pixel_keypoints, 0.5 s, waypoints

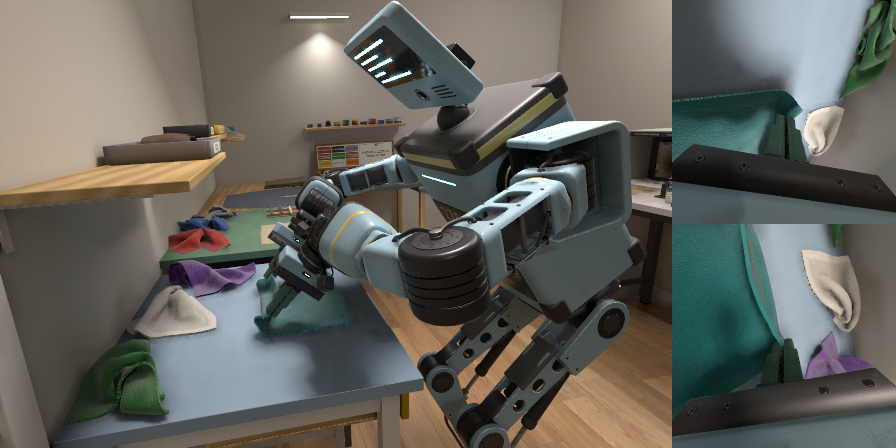R -161 126 959, -54 83 -14, -78 -56 -30, 3. L -125 170 783, -61 77 18, -78 -55 -30, 2. Base. Camera 1162, -5 -97 -25

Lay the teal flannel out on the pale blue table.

R473526512448588509438576507 L489572515446630511451637509 B500500500
